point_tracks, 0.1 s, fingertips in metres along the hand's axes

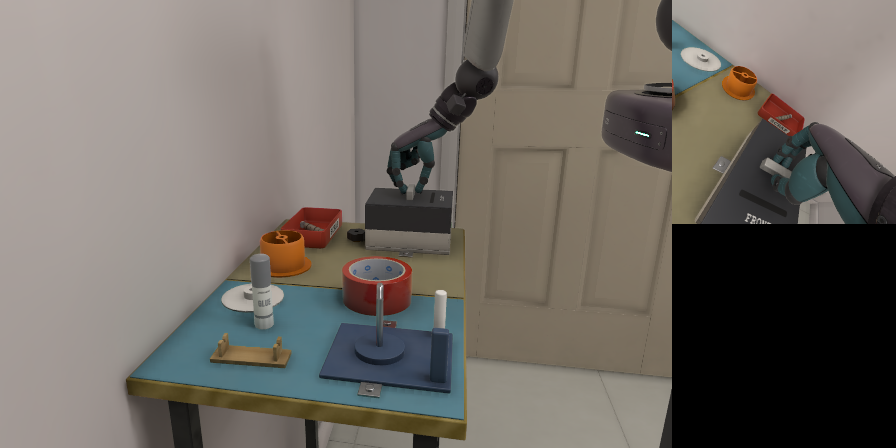R 146 -76 1059, 1 95 32, -96 -8 26, 15, tips 15 28 124, 24 57 126, 7 58 126, -10 43 56, -22 42 50. Camera 387, -2 -95 -32
0: (410.9, 124.1, 1.021)
1: (417.2, 185.5, 1.055)
2: (399.9, 184.4, 1.063)
3 thumb: (0.015, 0.028, 0.124)
4 index: (0.024, 0.057, 0.126)
5 middle: (0.007, 0.058, 0.126)
6 ring: (-0.010, 0.043, 0.056)
7 little: (-0.022, 0.042, 0.050)

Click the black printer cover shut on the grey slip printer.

0: (411.4, 112.7, 1.014)
1: (427.9, 175.3, 1.043)
2: (390.5, 173.3, 1.062)
3 thumb: (0.015, 0.012, 0.124)
4 index: (0.023, 0.082, 0.125)
5 middle: (0.006, 0.080, 0.125)
6 ring: (-0.010, 0.042, 0.061)
7 little: (-0.021, 0.040, 0.055)
